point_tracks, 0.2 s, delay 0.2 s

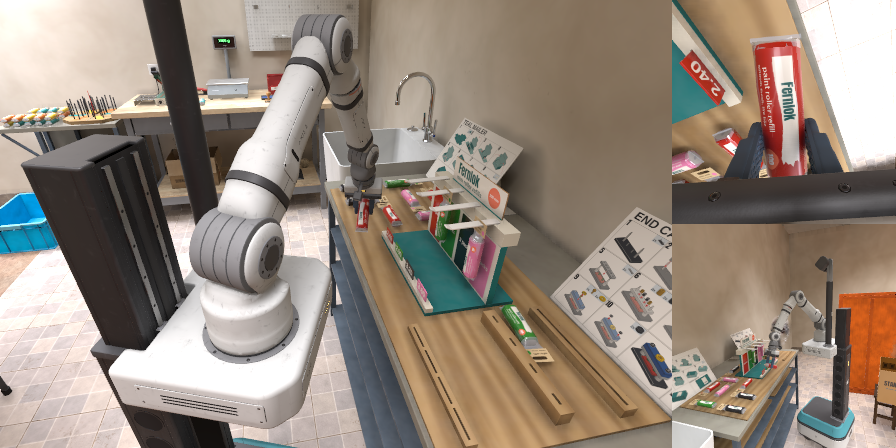R 89 -46 1170, 6 66 75, -99 -6 14, 36. Base. Camera 1491, -1 -86 -51
0: (362.5, 180.9, 1.080)
1: (371.6, 209.3, 1.166)
2: (354.1, 208.3, 1.174)
base: (0.000, 0.000, 0.000)

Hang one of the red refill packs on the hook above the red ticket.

0: (358.8, 182.3, 1.057)
1: (372.6, 206.6, 1.148)
2: (356.8, 204.0, 1.166)
